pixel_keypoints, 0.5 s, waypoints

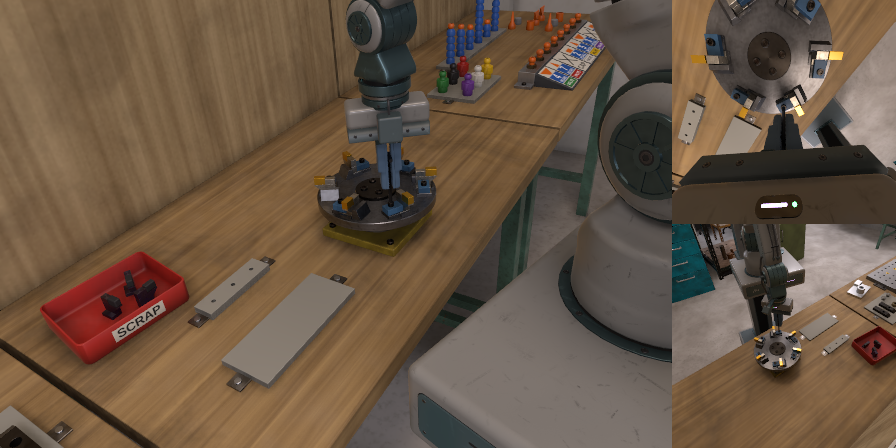R 79 -67 792, 10 83 54, 99 -11 -2, 4. Base. Camera 525, -10 -83 -55

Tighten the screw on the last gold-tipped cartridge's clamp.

R546319504544434508558436499 B500500500
